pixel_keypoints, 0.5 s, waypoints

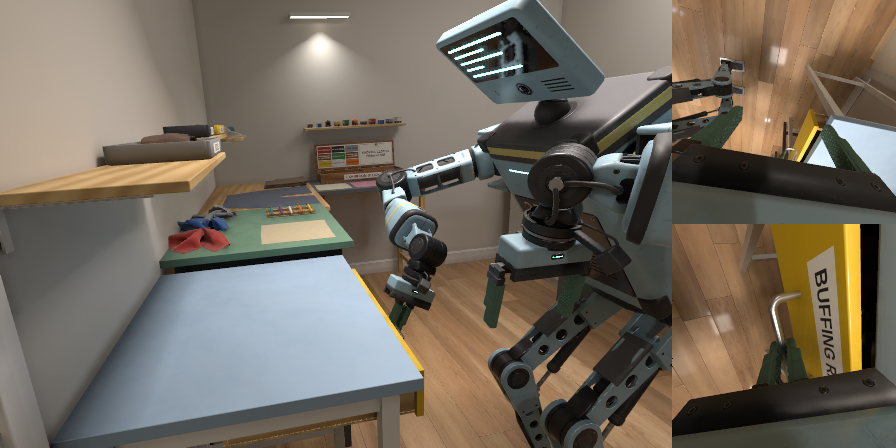R 142 256 959, -39 92 5, -89 -36 -27, 10. L 281 129 568, 0 91 42, -98 8 -17, 110. Base. Camera 1162, -5 -97 -25

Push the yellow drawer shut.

R572588498556656497548652499 L709521500 B500500500
